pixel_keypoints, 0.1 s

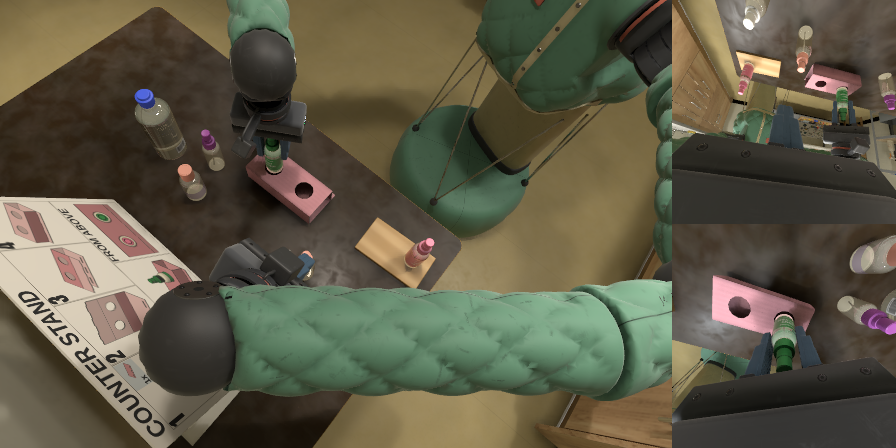R -114 -133 713, -9 36 93, -99 -15 -4, 32. L -43 53 512, 33 -18 93, -78 -61 15, 0. Camera 731, 9 -35 -93

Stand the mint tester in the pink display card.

R433343540449403534424397534 L419608500
